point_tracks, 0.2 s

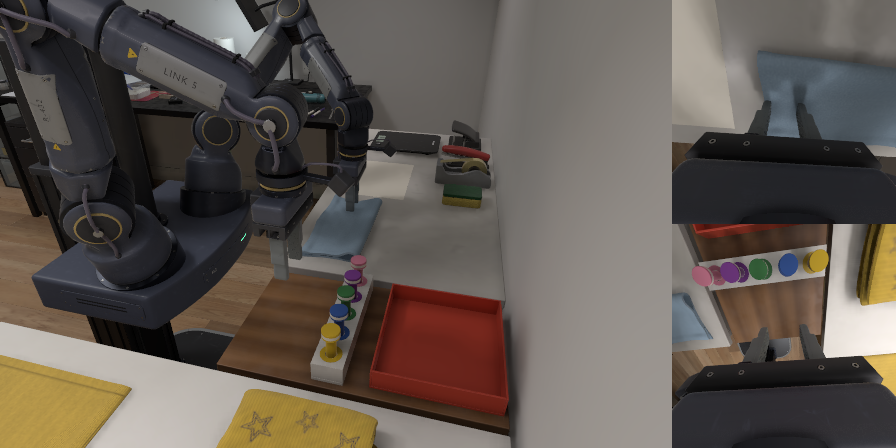R -72 56 665, 0 86 50, -29 48 -83, 44. L 41 -54 1100, 1 86 51, -25 49 -83, 36. Base. Camera 529, -1 -86 -51
0: (282.4, 188.2, 0.605)
1: (295.2, 248.9, 0.691)
2: (279.2, 272.3, 0.638)
10: (351.9, 156.1, 1.039)
11: (348.7, 206.4, 1.077)
12: (353.7, 196.3, 1.123)
base: (0.000, 0.000, 0.000)

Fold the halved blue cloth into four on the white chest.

0: (282.5, 188.0, 0.605)
1: (295.3, 248.7, 0.691)
2: (279.3, 272.1, 0.638)
10: (351.6, 158.1, 1.038)
11: (348.7, 207.4, 1.080)
12: (352.8, 199.1, 1.118)
